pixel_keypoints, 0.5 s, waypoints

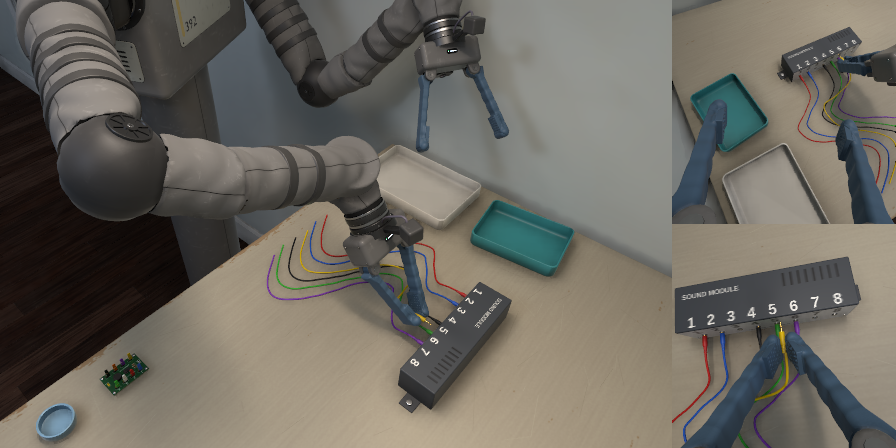R 121 139 825, 43 85 29, -66 52 -54, 4. L 211 -144 892, 18 98 2, -98 18 -12, 124. Camera 718, 0 -73 -69

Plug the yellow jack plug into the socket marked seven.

R527575492562665491555677494 L611265500583381500664360500
